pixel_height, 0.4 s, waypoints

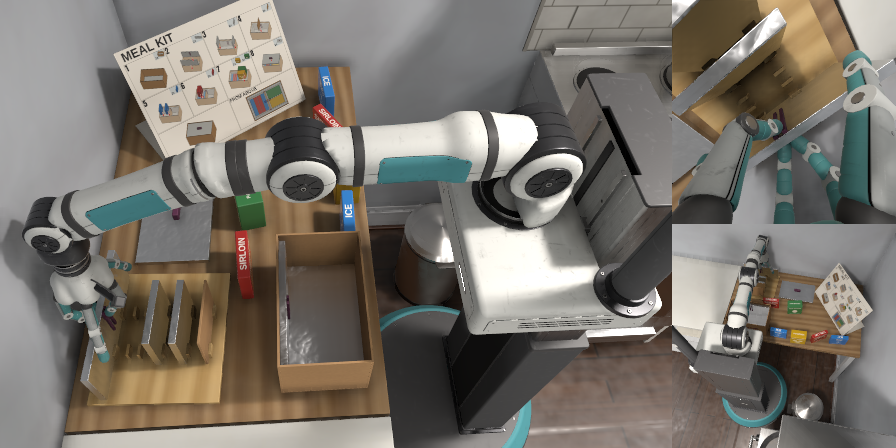R -416 989 458, 0 99 -11, -100 0 -3, 16, tips 0 -16 146, 97 -31 141, 9 13 146, -9 13 146, -99 -32 140. Base. Camera 1112, 3 83 56, 100 -3 0

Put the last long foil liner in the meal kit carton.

R092300165501500501485t500511494i493502504m497492496r504491495l508502504 B500500500
